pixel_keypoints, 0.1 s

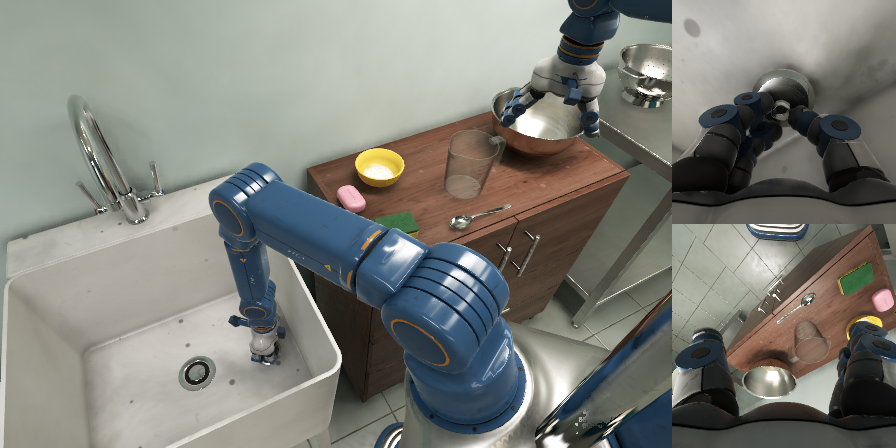R 375 -183 770, 1 68 74, -94 -24 23, 115, tips 0 -72 116, 15 70 117, -15 70 117. L -163 303 1082, 1 67 74, 21 -72 66, 8, tips 0 15 115, 17 -19 118, -15 -13 115. Camera 1056, -1 -68 -74

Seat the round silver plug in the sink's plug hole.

R738246500 L407645481417678480414688485t500496498i498507497m500500500
